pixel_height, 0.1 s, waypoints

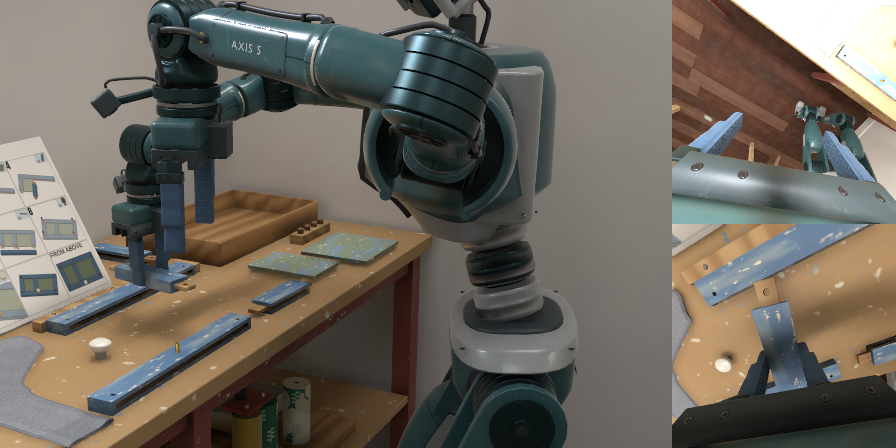R -291 490 1505, 1 100 0, 61 -1 79, 39. L -153 279 1025, 0 100 0, 12 0 99, 110. Base. Camera 583, 0 26 97, 100 -1 0

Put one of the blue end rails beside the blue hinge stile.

R120298071500479501490 L189225303 B500500500
